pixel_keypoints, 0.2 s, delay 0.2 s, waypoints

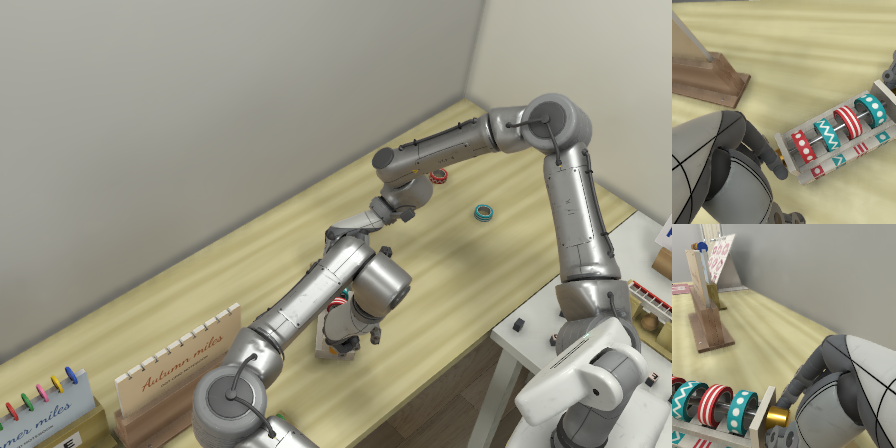R 7 107 1661, -18 97 19, -98 -17 -6, 8, tips 16 33 134, 17 65 135, 7 49 68, -11 46 60. L 46 217 1518, 35 53 77, 94 -23 -27, 22, tips 14 -25 134, 16 -80 136, 7 -47 80, -11 -44 71. Base. Camera 1321, 7 -69 -72

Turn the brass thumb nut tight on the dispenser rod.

R513492500507578499498575500t500540481i509455472m500500500r500499501 L495637507527676507509681506t500501500i500502500m500500500r500500500 B500500499
